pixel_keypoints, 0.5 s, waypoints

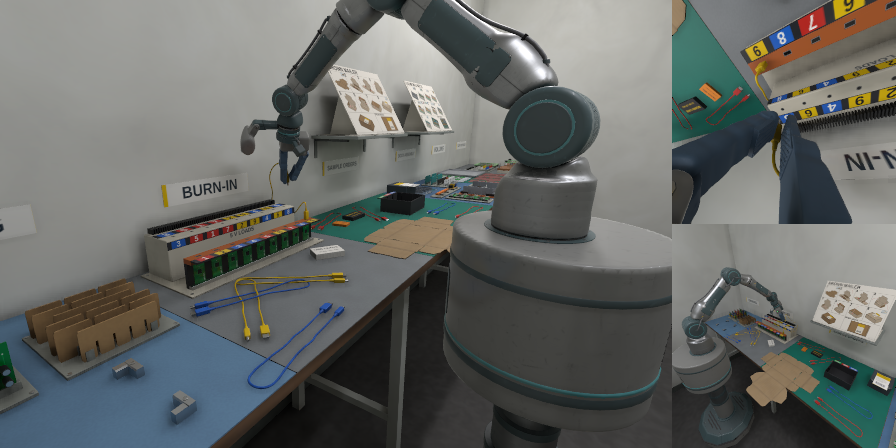R -154 -142 1123, -13 78 62, -96 6 -27, 9. Base. Camera 1177, 0 -96 -27

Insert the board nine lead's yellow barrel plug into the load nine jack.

R419392431420448432414449431 B500500500
